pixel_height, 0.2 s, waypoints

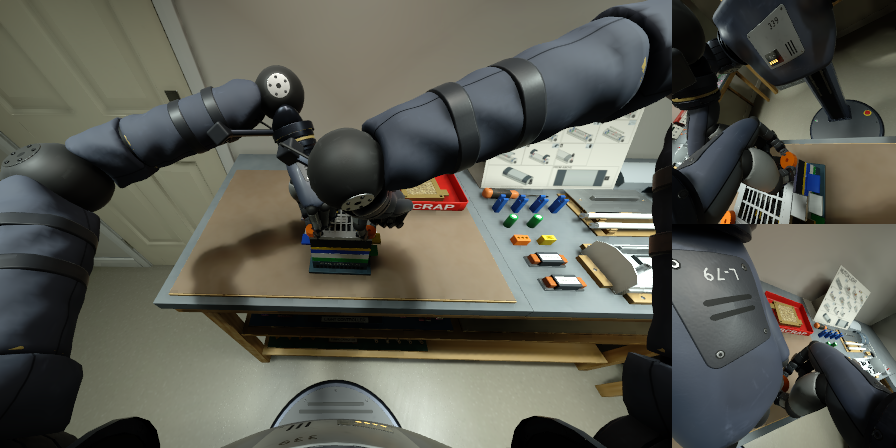R 61 317 268, -1 100 0, 62 0 79, 6, tips 16 33 123, 16 62 124, 7 45 63, -10 43 56, -22 42 51. L -42 315 273, 1 100 0, -52 1 86, 6, tips 16 -32 123, 16 -60 125, 7 -44 64, -10 -43 57, -22 -41 52. Base. Head 0 48. Camera 466, 0 74 67, 100 0 0

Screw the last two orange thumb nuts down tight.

R368230150500521499502t499497500i499502500m500500500r500499500l501499501 L312227151501522501501t500503501i500498501m500500501r500500500l500500501 B500500500
